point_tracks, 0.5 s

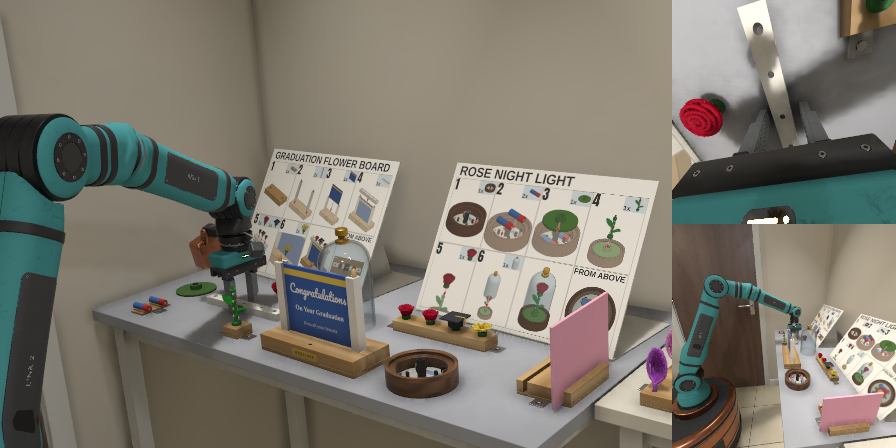R -189 164 1778, 9 97 24, -68 24 -70, 42. Camera 595, -9 -97 -25
0: (235.6, 247.0, 1.749)
1: (253.7, 298.9, 1.800)
2: (230.7, 308.1, 1.756)

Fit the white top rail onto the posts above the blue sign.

0: (236.1, 246.9, 1.748)
1: (246.7, 301.8, 1.785)
2: (238.9, 305.0, 1.770)
